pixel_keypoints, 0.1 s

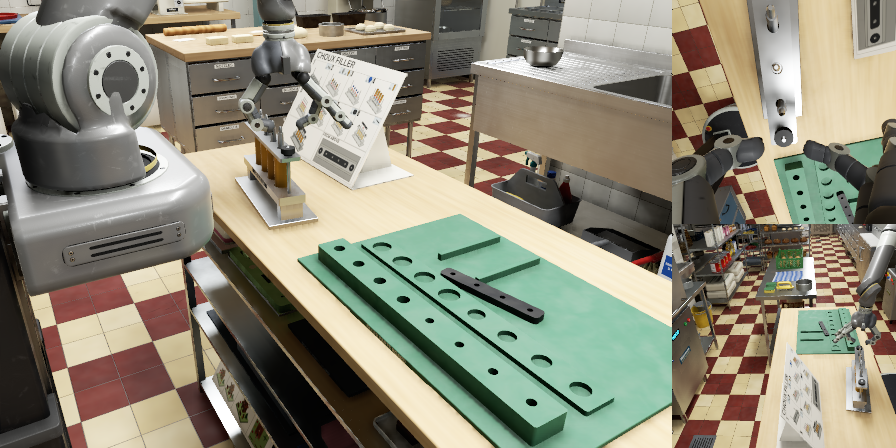R -102 -191 1157, 3 90 44, 97 -14 22, 43, tips 0 -34 157, 30 118 162, 0 32 160, -30 120 161. Base. Camera 1375, 0 -90 -44

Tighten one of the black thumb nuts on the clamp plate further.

R439245519428337517458331520t500499500i500506495m500501500r500504496 B500500500
